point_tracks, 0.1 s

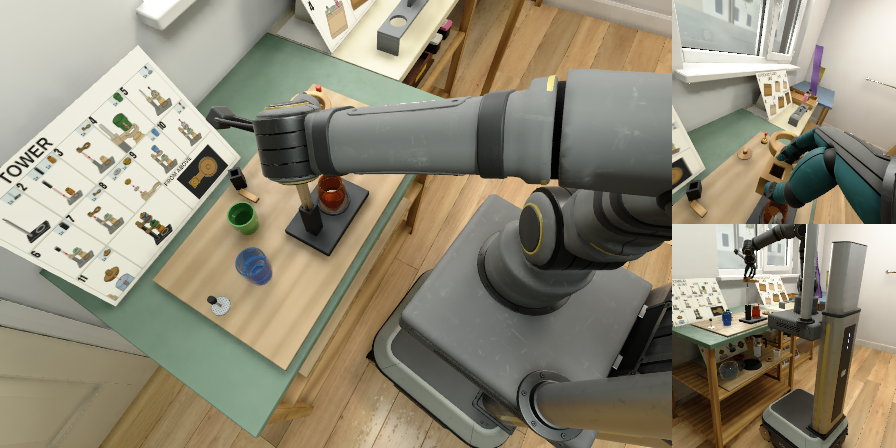R -71 -132 548, -36 19 91, 45 -82 35, 29, tips 12 21 104, 18 59 107, 4 65 105. Base. Camera 1486, -8 -43 -90
0: (312.1, 91.6, 0.439)
1: (278.5, 145.8, 0.539)
2: (295.1, 121.4, 0.557)
3: (0.012, 0.021, 0.104)
4: (0.018, 0.059, 0.107)
5: (0.004, 0.065, 0.105)
base: (0.000, 0.000, 0.000)

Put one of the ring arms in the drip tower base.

0: (317.0, 109.6, 0.419)
1: (285.1, 156.4, 0.524)
2: (298.5, 139.1, 0.536)
3: (0.015, 0.040, 0.099)
4: (0.017, 0.039, 0.101)
